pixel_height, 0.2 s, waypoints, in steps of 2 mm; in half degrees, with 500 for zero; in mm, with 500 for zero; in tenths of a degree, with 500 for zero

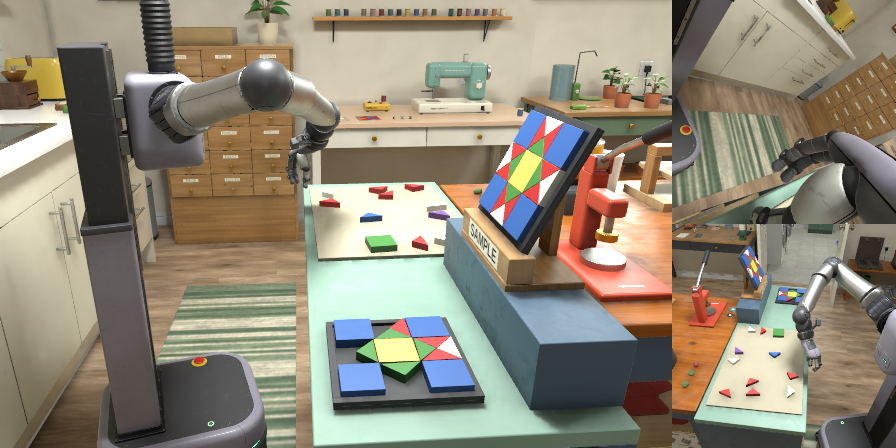R -92 386 1309, 0 100 0, -59 0 81, 35, tips 12 16 105, 20 63 105, 5 63 106, -8 34 55. Base. Camera 1269, 0 36 93, 100 0 0

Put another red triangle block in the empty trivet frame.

R305181441500556500501t500500500i500500500m500501500r500500500 B500500500
